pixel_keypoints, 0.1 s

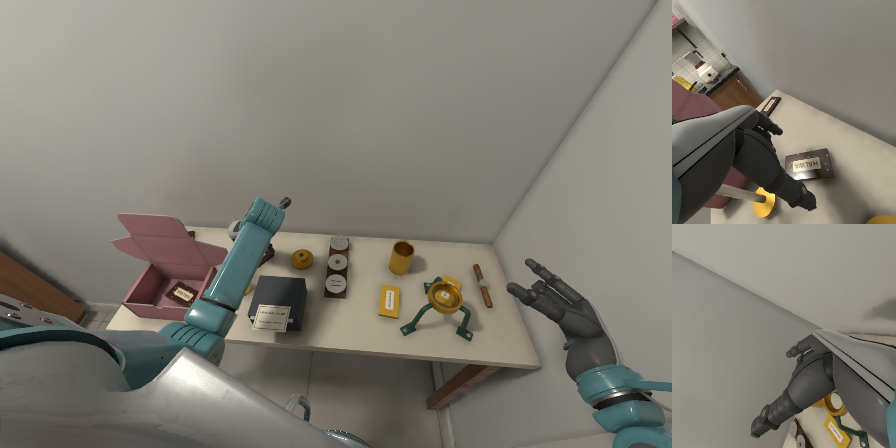R 289 80 407, -61 -66 44, 70 -19 69, 72, tips 15 -12 123, 16 105 124, 6 44 74. L -235 60 750, 6 56 83, 95 22 -21, 68, tips 15 10 123, 15 -102 125, 6 -44 74. Base. Camera 1469, 0 -69 -73

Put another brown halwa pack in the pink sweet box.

R769676500681591508691564494t500507501i500493501m500500500 L402497521429538518407528518t500488501i500508500m500500500
